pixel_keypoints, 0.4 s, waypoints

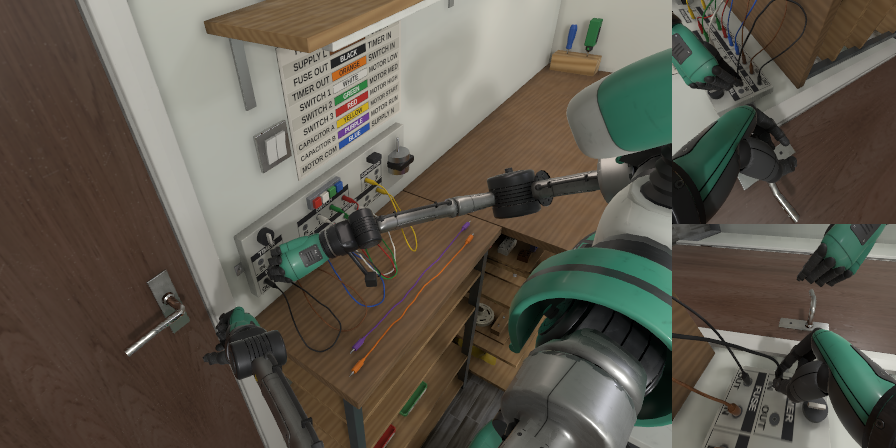R -127 101 948, -63 18 76, -65 41 -64, 1, tips 14 35 125, 16 58 126, 7 45 65, -10 42 58, -22 41 53. L -213 226 785, -79 37 49, -38 33 -86, 8, tips 15 -30 125, 16 -63 126, 6 -43 74, -10 -40 66, -22 -39 60. Base. Camera 831, -9 -77 -63

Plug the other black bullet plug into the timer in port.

R468552511439559507434564511t501508498i501493498m500500500r500500499l500500500 L428663500376694503384682497t500501500i500500500m500500500r500500500l500500500 B500500500
